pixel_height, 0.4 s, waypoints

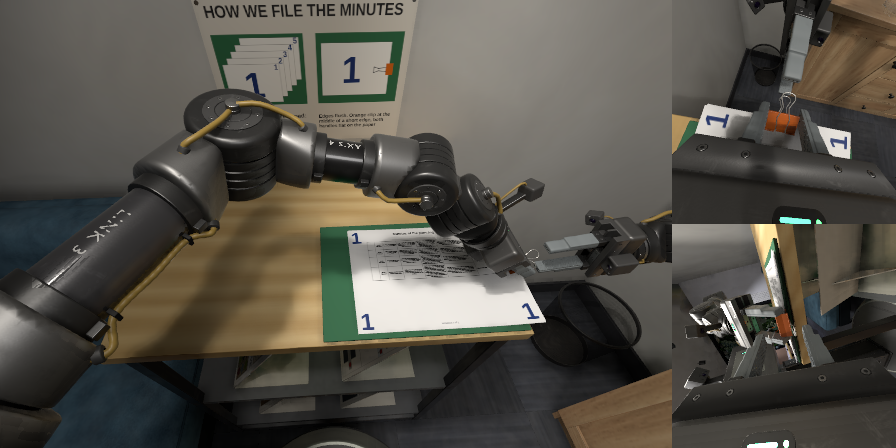R 378 435 310, -98 20 -5, 20 98 1, 50. L 325 435 306, 74 67 4, 6 0 -100, 40. Base. Head 2 48. Camera 467, 0 74 67, 100 0 0

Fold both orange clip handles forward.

R562241076499499520450 L525243077500500500491 B500500500
